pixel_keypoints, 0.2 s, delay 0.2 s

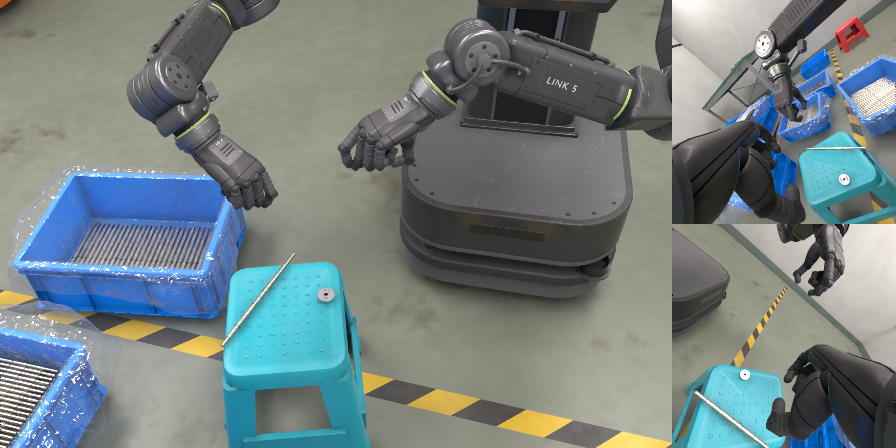R -126 -29 926, 6 72 69, 88 29 -37, 12, tips 14 22 91, 14 57 92, 5 36 63, -9 34 55, -18 33 50. L 52 -74 864, -11 76 65, 96 -9 27, 28, tips 13 -11 90, 13 -68 92, 5 -36 63, -8 -34 56, -18 -33 50. Camera 1061, -5 -73 -68

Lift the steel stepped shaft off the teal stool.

R405407536t500500500i500500500m500500500r500500501l500500500 L552344537555451534521455534t500501501i500500500m500500500r500500500l499500500
